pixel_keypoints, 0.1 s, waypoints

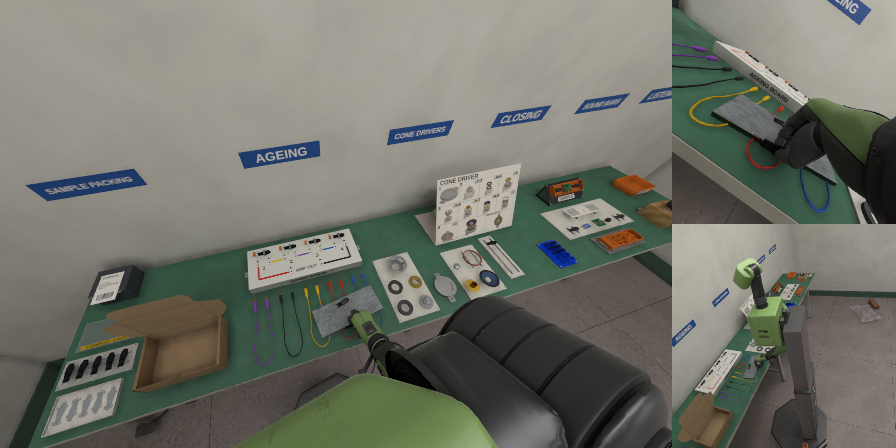R 65 353 792, -17 37 92, -39 -88 28, 4, tips 15 38 124, 23 57 125, 6 57 125, -10 40 64. Base. Camera 857, 0 -64 -77

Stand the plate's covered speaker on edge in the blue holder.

R527648483519648487517642483t501505498i500497499m500497499r500500497 B500500499
